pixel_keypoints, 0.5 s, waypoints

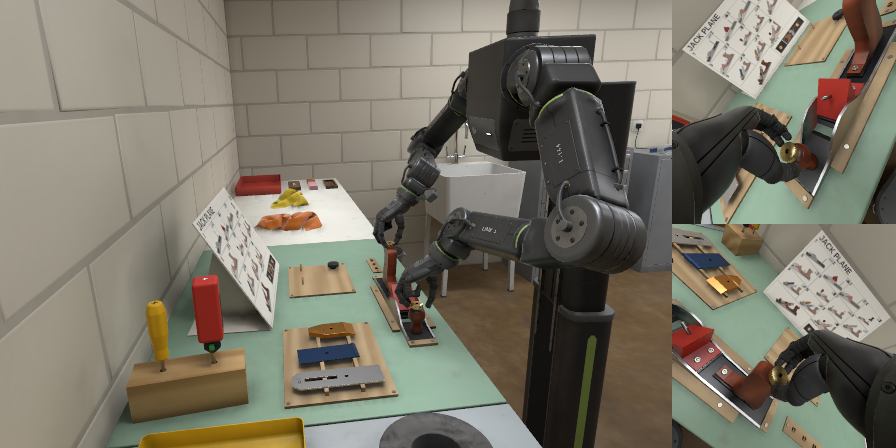R 145 48 1191, 4 96 27, -98 9 -18, 19, tips 10 23 104, 20 55 106, 4 55 105, -8 34 48, -18 35 43. L 179 171 972, 5 96 27, 95 4 -31, 32, tips 13 -17 105, 20 -62 105, 5 -61 105, -9 -34 55, -18 -33 50. Base. Camera 1357, -3 -96 -27

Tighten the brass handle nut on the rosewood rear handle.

R553460499562523505545527493t501493500i500507500m500508500r500500502l500499502 L582537500588612515573617483t500495500i500505500m500505500r500500499l500500499 B500500500
